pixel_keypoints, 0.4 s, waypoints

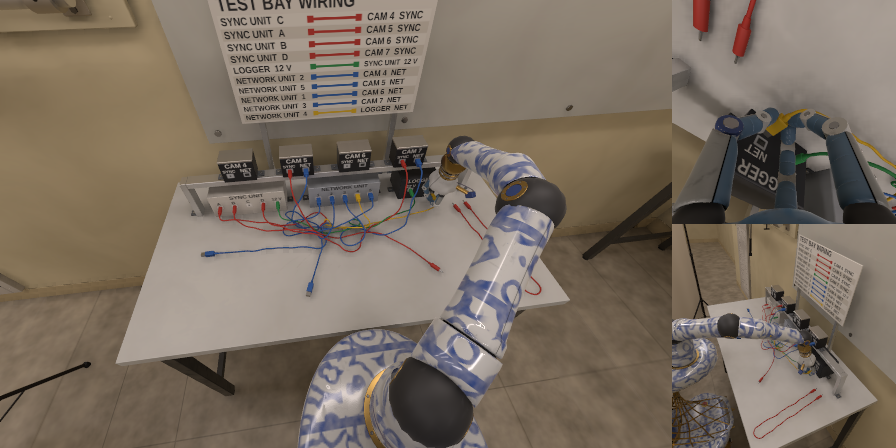R 340 -88 960, 2 43 90, -93 33 -13, 9, tips 0 -16 147, 9 8 144, -4 9 143. Base. Head -8 50. Camera 1525, 0 -64 -77

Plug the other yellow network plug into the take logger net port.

R601425508595454505591457507t500520489i483487487m514485488 B500500500
